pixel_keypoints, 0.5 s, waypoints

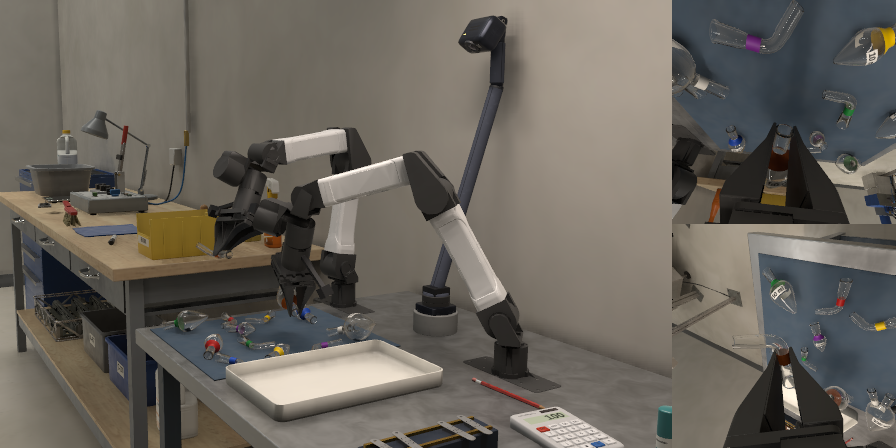R -266 64 1702, -23 92 -33, 59 40 70, 13. L -86 181 1573, -16 84 52, -92 5 -38, 18. Camera 1331, 1 -99 -14

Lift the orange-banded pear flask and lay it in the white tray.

R409508468407558437411570434 L466558412434611428444598434
